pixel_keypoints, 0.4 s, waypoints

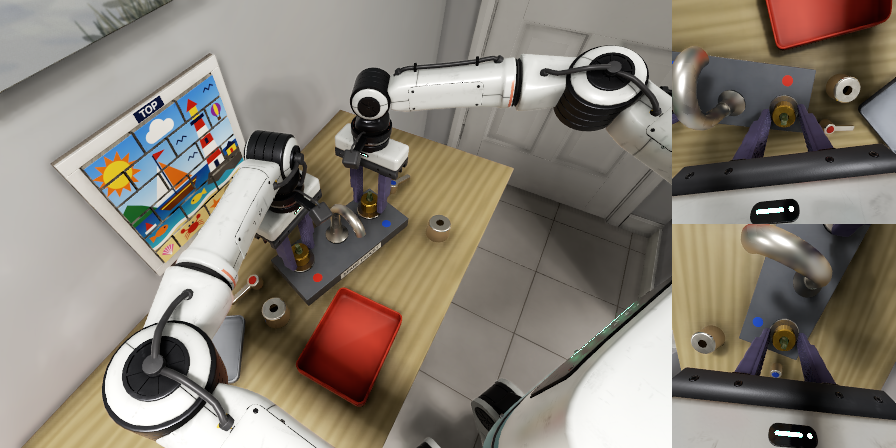R 72 -50 775, 6 59 80, -83 -42 37, 47. L -72 56 709, 6 58 81, -55 69 -46, 47. Base. Camera 660, -6 -59 -81

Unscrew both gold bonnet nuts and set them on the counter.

R533402500534471506532457494 L453486500456544520470539480 B500500500
